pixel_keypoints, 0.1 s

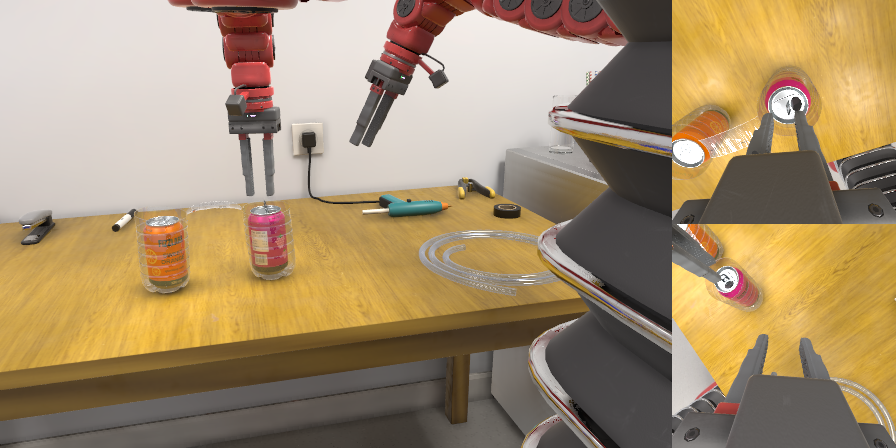R 48 -155 1005, -41 86 32, 52 -8 85, 36. L -132 -62 963, 3 95 31, 99 0 -10, 24. Camera 391, -3 -95 -30

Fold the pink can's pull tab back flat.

R561272506526364506542367504 L418342500
